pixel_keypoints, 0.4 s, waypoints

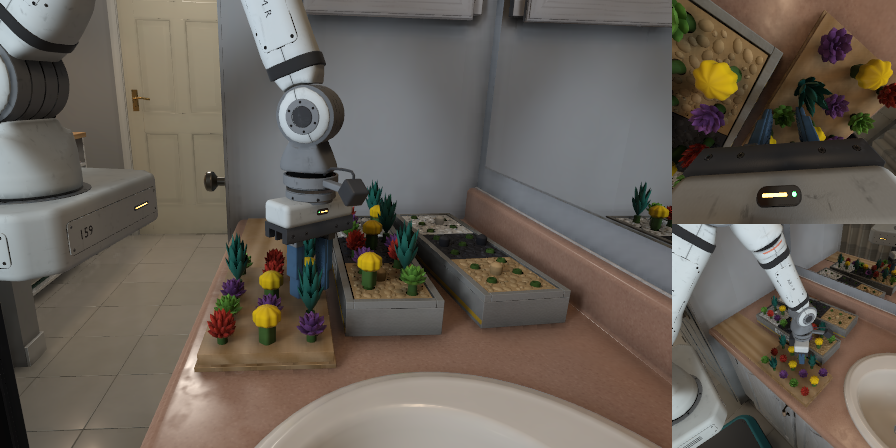R -35 81 627, -2 96 29, -74 18 -65, 33. Base. Camera 302, 2 -96 -28

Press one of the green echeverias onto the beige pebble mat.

R475397475480530460468535492 B500500500
